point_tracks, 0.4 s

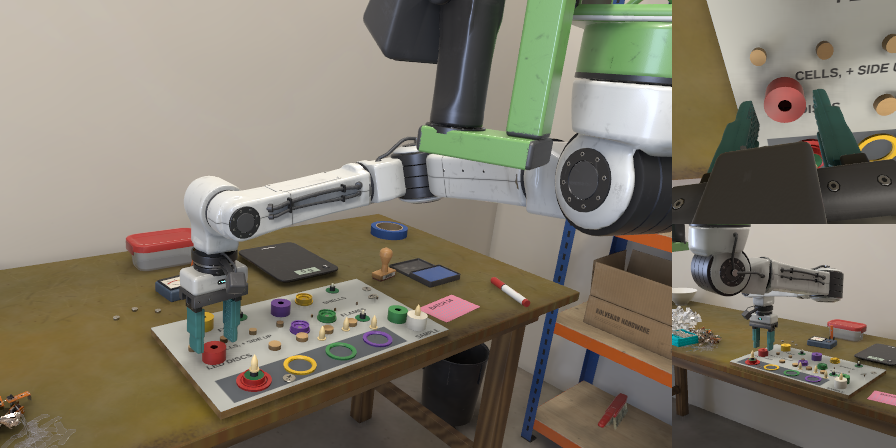R -197 183 862, -7 95 29, 73 -15 67, 51. Camera 1234, 7 -95 -29
0: (213.5, 267.5, 0.827)
1: (192.9, 343.1, 0.838)
2: (231.8, 330.5, 0.886)

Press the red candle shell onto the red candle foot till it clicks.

0: (213.4, 279.5, 0.832)
1: (192.9, 354.5, 0.844)
2: (231.6, 341.3, 0.891)
